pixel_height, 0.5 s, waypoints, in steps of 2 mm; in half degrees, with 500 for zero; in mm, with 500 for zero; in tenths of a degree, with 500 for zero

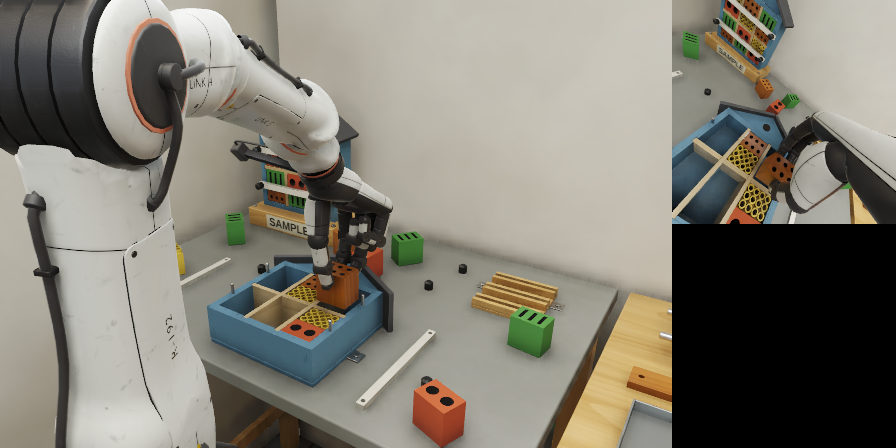R -5 435 828, -3 100 -9, 54 9 84, 35, tips 21 37 176, 33 94 177, 9 93 178, -15 61 79, -31 59 73. Base. Camera 1384, -1 39 92, 100 2 0

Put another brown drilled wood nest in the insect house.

R337276469500500500485t501514497i499494498m500492497r500501500l501499500 B500500500
